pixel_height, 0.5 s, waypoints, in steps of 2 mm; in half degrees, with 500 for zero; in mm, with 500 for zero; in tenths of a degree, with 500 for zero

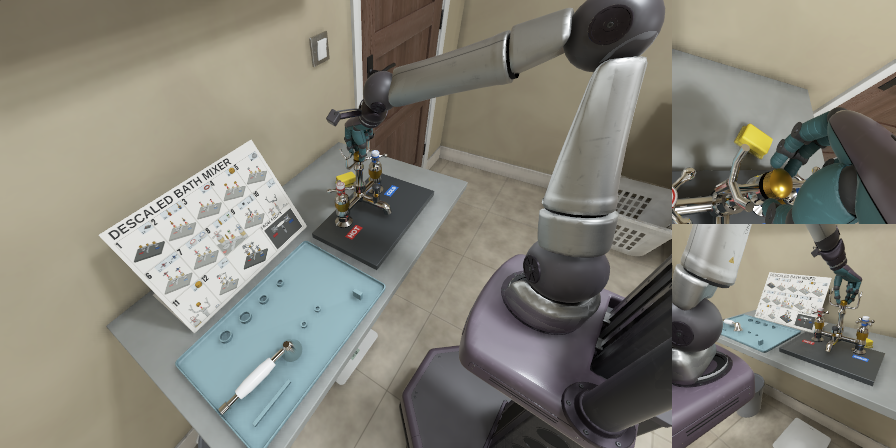R 20 473 741, 3 100 1, -38 0 93, 27, tips 14 26 124, 24 68 125, 6 68 126, -10 40 62, -22 39 56. Base. Camera 1504, -6 71 71, 100 9 0

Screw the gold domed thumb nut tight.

R358152516512368498491t501504500i500495500m500494499r500500504l500500503 B500500500
